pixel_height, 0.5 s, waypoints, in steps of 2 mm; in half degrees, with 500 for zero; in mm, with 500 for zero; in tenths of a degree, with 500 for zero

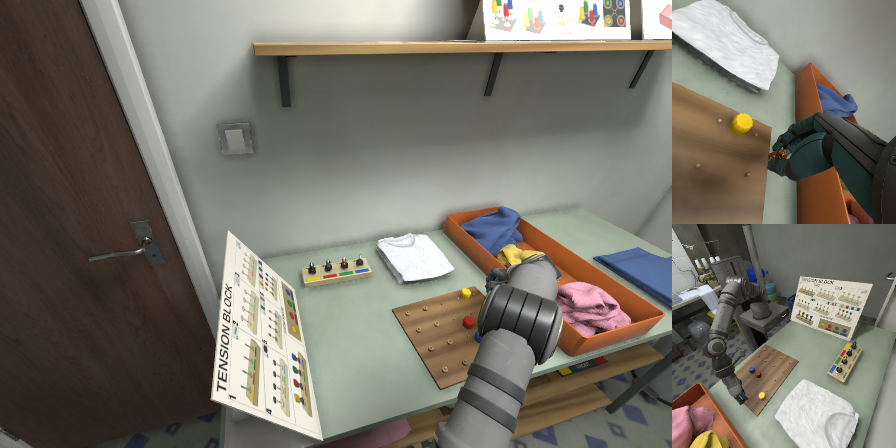R 458 625 569, 0 100 0, 15 0 99, 8, tips 13 29 105, 20 50 105, 6 49 106. Base. Camera 1482, 0 56 83, 100 0 0

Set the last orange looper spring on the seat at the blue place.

R465267463500500500492t500507498i499498500m499496498 B500500500
